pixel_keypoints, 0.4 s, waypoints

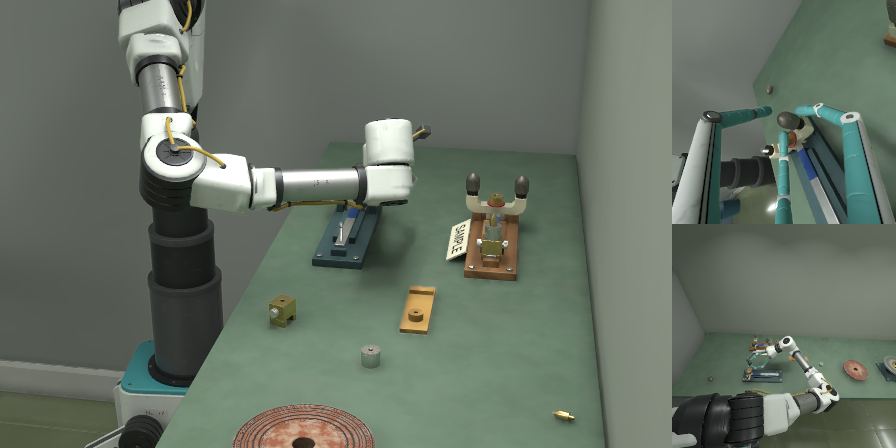R 86 -103 1962, -1 10 99, 4 99 -10, 42, tips 0 -27 199, 24 14 199, -24 14 199. Base. Camera 795, -1 -92 -40

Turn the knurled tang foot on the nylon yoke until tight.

R545353514541399509545438491t500501500i501500500m501500500 B500500500
